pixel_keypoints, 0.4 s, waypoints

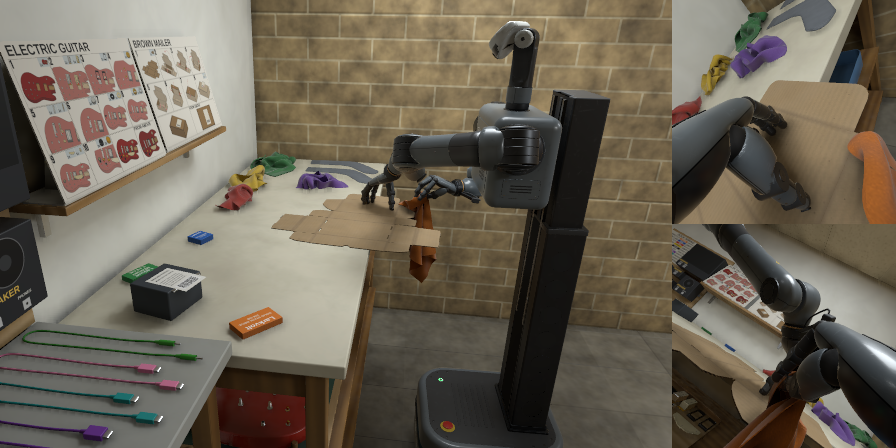R 311 -97 1817, -82 57 3, -53 -74 -41, 0, tips 9 46 121, 24 48 124, 6 56 127, -13 47 121. L 168 -78 1864, -1 93 36, 69 27 -67, 90, tips 16 6 123, 28 -99 125, 6 -102 125, -17 -99 121. Base. Camera 1465, 2 -93 -37

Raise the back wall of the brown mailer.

R607418518583453520579444518t513530483i498479490m500483491r499501500 L543416498556468492532460498t500500500i500500500m500498502r500500500 B500500500
